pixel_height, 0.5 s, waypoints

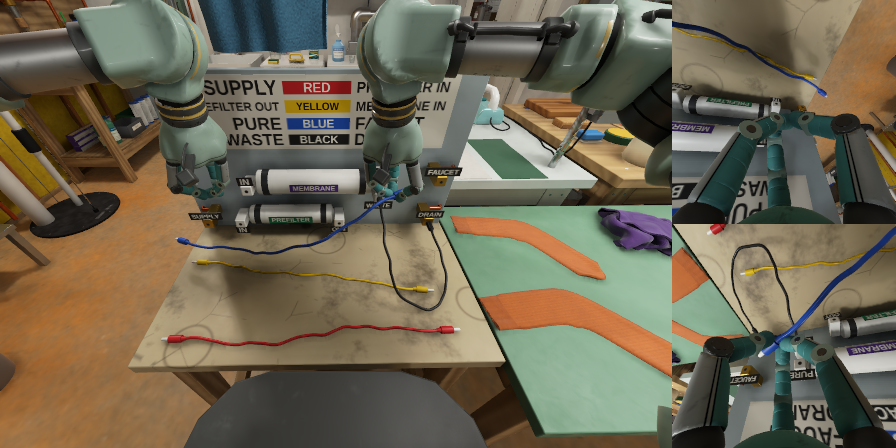R 103 272 401, 14 97 19, -68 -4 73, 4, tips 0 -21 145, 4 1 146, -6 1 147. L -232 270 397, -14 97 19, -72 3 -70, 5, tips 0 14 141, -1 5 143, 9 -9 143. Base. Head 0 41. Camera 527, 0 66 75, 100 0 0

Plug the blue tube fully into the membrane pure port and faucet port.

R423193249502457505535t500529483i463481461m539480459 L286194249502535495495t500504506i504493504m488507504 B500500500 E500500
